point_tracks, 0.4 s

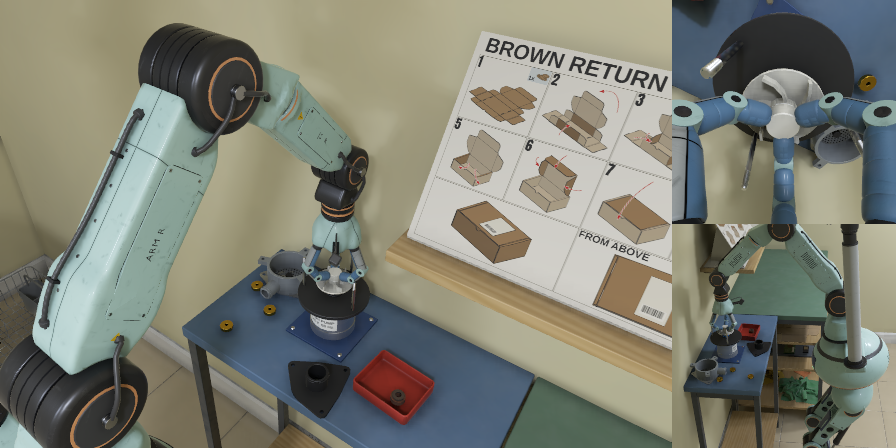R -3 101 1032, -4 81 59, -85 -34 41, 20, tips 0 -19 132, 16 9 132, -15 8 131. Base. Camera 834, 4 -80 -59
0: (335.9, 225.5, 0.961)
1: (342.4, 278.9, 1.024)
2: (324.8, 271.1, 1.040)
3: (0.000, -0.019, 0.132)
4: (0.016, 0.009, 0.132)
5: (-0.015, 0.008, 0.131)
base: (0.000, 0.000, 0.000)

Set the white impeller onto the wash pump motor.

0: (335.8, 227.2, 0.963)
1: (343.0, 280.8, 1.025)
2: (324.1, 272.3, 1.043)
3: (0.000, -0.022, 0.132)
4: (0.018, 0.010, 0.132)
5: (-0.017, 0.010, 0.131)
